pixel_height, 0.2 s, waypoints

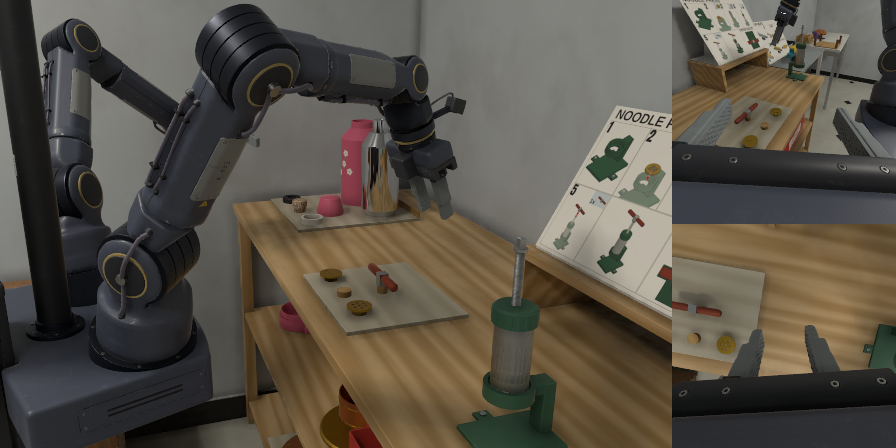R 162 292 1036, 31 93 20, 54 0 -84, 44. L -227 261 1418, 66 13 -74, -75 5 -66, 110. Base. Camera 546, 0 30 96, 100 0 0

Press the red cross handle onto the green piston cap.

R421210232506468494501 L231145285500500500500 B500500500
